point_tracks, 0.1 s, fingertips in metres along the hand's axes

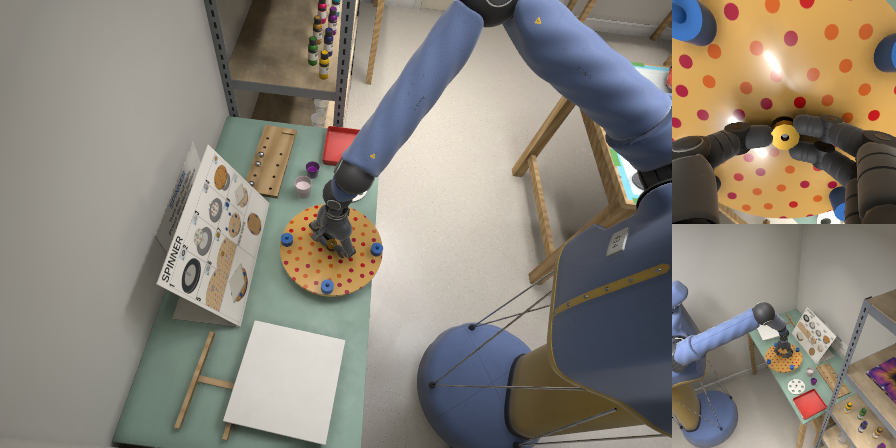R -12 63 1187, -6 52 85, -69 -64 34, 17, tips 0 -22 159, 15 19 160, -15 16 158. Base. Camera 1114, 6 -52 -85
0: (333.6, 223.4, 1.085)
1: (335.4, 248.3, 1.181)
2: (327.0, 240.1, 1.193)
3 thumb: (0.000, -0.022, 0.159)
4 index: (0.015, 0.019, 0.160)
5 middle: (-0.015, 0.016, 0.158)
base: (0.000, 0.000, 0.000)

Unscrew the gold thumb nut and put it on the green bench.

0: (333.1, 222.9, 1.086)
1: (334.7, 247.8, 1.182)
2: (326.7, 239.8, 1.194)
3 thumb: (0.000, -0.023, 0.159)
4 index: (0.015, 0.020, 0.160)
5 middle: (-0.015, 0.017, 0.158)
